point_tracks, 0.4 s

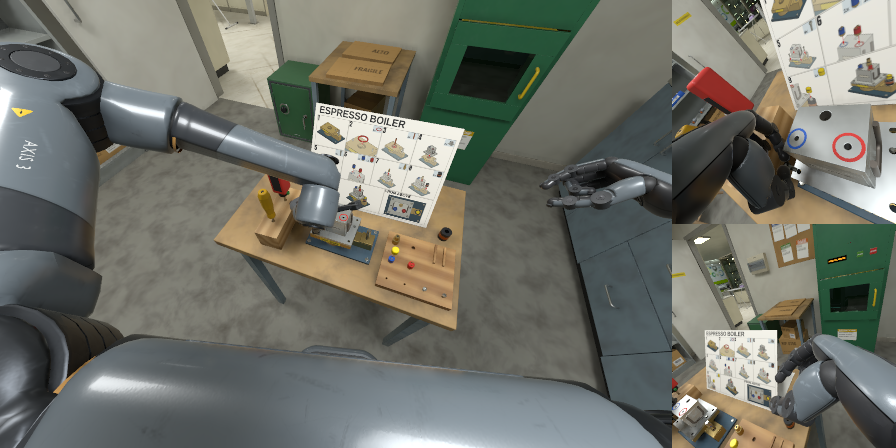R 398 -55 408, -74 22 63, 22 -81 54, 8, tips 17 29 123, 25 63 125, 6 44 75, -13 40 66. L -67 0 629, 0 57 82, 45 73 -51, 0, tips 17 -33 108, 24 -53 109, 6 -44 64, -14 -42 56. Base. Head 5 56. Camera 1436, 0 -56 -83
0: (663.7, 167.9, 0.332)
1: (556.1, 198.5, 0.400)
2: (551.3, 187.0, 0.416)
3: (0.017, 0.029, 0.123)
4: (0.025, 0.063, 0.125)
5: (0.006, 0.044, 0.075)
6: (-0.013, 0.040, 0.066)
10: (306.7, 194.2, 0.531)
11: (312.4, 225.8, 0.624)
12: (309.6, 220.6, 0.634)
13: (0.017, -0.033, 0.108)
14: (0.024, -0.053, 0.109)
15: (0.006, -0.044, 0.064)
16: (-0.014, -0.042, 0.056)
base: (0.000, 0.000, 0.000)
head: (0.093, 0.977)

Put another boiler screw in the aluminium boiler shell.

0: (663.7, 167.9, 0.332)
1: (556.1, 198.5, 0.400)
2: (551.3, 187.1, 0.416)
10: (308.8, 193.6, 0.540)
11: (313.1, 226.7, 0.628)
12: (310.2, 221.7, 0.639)
13: (0.018, -0.040, 0.105)
14: (0.025, -0.048, 0.106)
15: (0.006, -0.044, 0.063)
16: (-0.013, -0.042, 0.056)
